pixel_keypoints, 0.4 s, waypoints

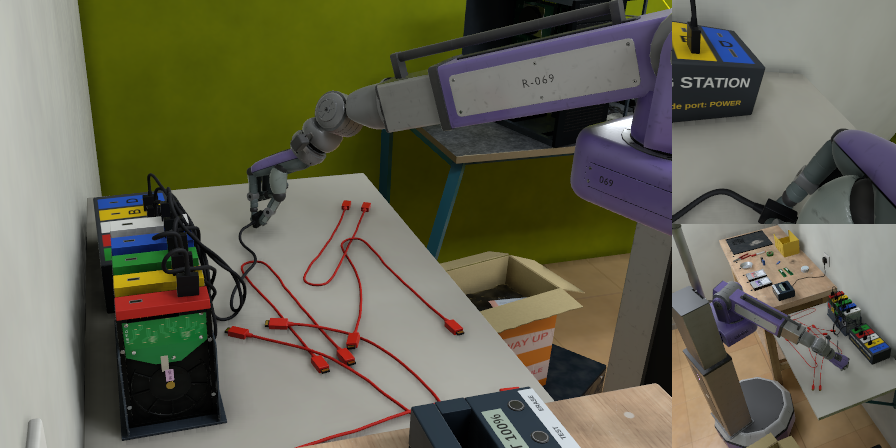R -131 -13 1352, -18 97 17, -85 -24 46, 0, tips 16 43 122, 16 61 122, 6 33 72, -8 29 65, -17 31 57. Base. Camera 604, 2 -90 -43

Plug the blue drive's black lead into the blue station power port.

R431377522435479521421477516t502519492i502485496m500500499r500499499l500500501 B500500500
